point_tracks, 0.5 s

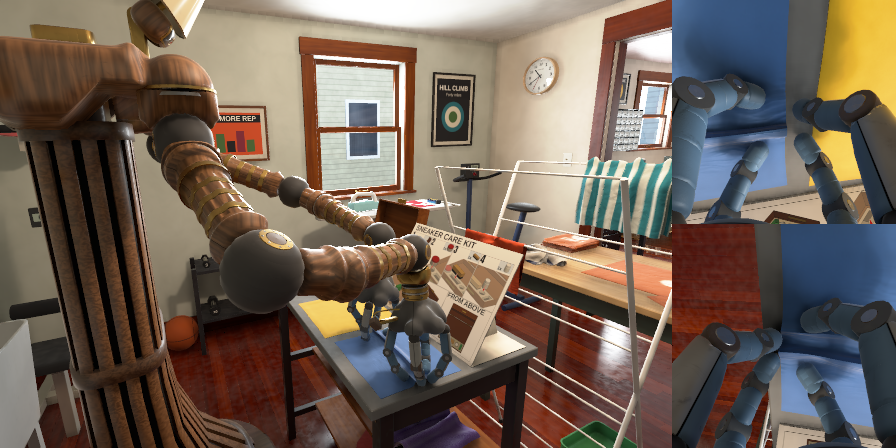R 197 343 797, 10 99 7, 37 -10 92, 32, tips 0 -16 179, 39 -5 178, -3 36 179, -19 0 179. L 105 299 1008, -3 93 37, -93 -16 33, 45, tips 0 25 179, 41 4 178, -3 -40 179, -28 0 179. Base. Camera 539, -3 -97 -22
0: (416.8, 322.0, 0.789)
1: (419.4, 378.9, 0.773)
2: (422.7, 367.5, 0.822)
3: (0.000, -0.016, 0.179)
4: (0.039, -0.005, 0.178)
5: (-0.003, 0.036, 0.179)
6: (-0.019, 0.000, 0.179)
10: (374.1, 290.6, 0.964)
11: (360.4, 323.3, 1.019)
12: (382.2, 329.1, 0.997)
13: (0.000, 0.025, 0.179)
14: (0.041, 0.004, 0.178)
15: (-0.003, -0.040, 0.179)
16: (-0.028, 0.000, 0.179)
base: (0.000, 0.000, 0.000)

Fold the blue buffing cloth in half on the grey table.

0: (415.3, 322.9, 0.796)
1: (418.6, 377.5, 0.787)
2: (420.9, 369.9, 0.819)
3: (0.000, -0.006, 0.179)
4: (0.033, 0.000, 0.179)
5: (0.000, 0.027, 0.180)
6: (-0.009, 0.000, 0.179)
10: (375.0, 293.2, 0.960)
11: (363.9, 326.4, 1.013)
12: (380.0, 330.9, 0.997)
13: (0.000, 0.015, 0.179)
14: (0.032, 0.000, 0.179)
15: (0.000, -0.031, 0.179)
16: (-0.017, 0.000, 0.179)
